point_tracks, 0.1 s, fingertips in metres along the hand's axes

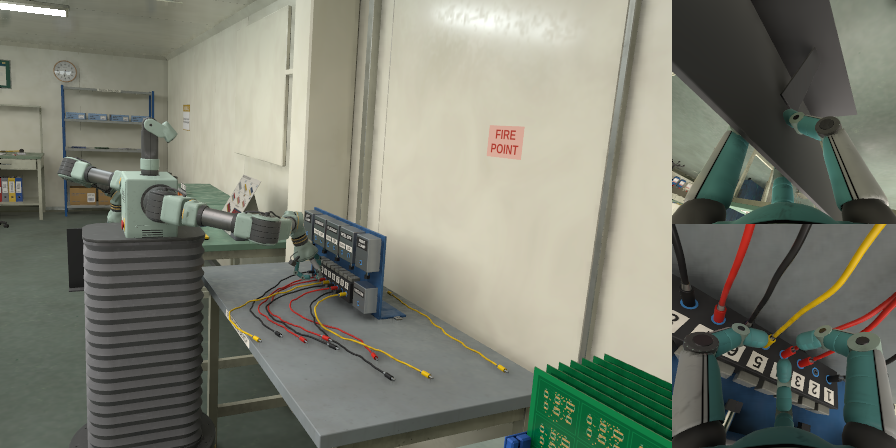R -79 201 2116, 33 88 34, -50 -14 86, 34, tips 0 -28 134, 20 12 132, -20 12 133. L -1045 68 2657, -17 90 39, 40 43 -81, 0, tips 0 7 146, 5 -6 146, -4 -6 145. Base. Camera 650, 6 -98 -18
0: (303.0, 248.5, 2.075)
1: (317.4, 277.4, 2.093)
2: (310.8, 274.2, 2.139)
3 thumb: (0.000, -0.028, 0.134)
4 index: (0.020, 0.012, 0.132)
5 middle: (-0.020, 0.012, 0.133)
10: (116.5, 214.3, 2.610)
11: (116.2, 238.1, 2.649)
12: (115.9, 236.2, 2.665)
13 thumb: (0.000, 0.007, 0.146)
14 index: (0.005, -0.006, 0.146)
15 middle: (-0.004, -0.006, 0.145)
base: (0.000, 0.000, 0.000)

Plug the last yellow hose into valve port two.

0: (294.4, 240.4, 2.046)
1: (306.1, 271.3, 2.060)
2: (300.1, 267.7, 2.107)
3 thumb: (0.000, -0.025, 0.133)
4 index: (0.021, 0.012, 0.132)
5 middle: (-0.021, 0.012, 0.133)
10: (116.3, 213.7, 2.608)
11: (116.6, 240.2, 2.624)
12: (115.2, 232.9, 2.687)
13 thumb: (0.000, -0.031, 0.114)
14 index: (-0.035, 0.021, 0.097)
15 middle: (0.034, 0.020, 0.099)
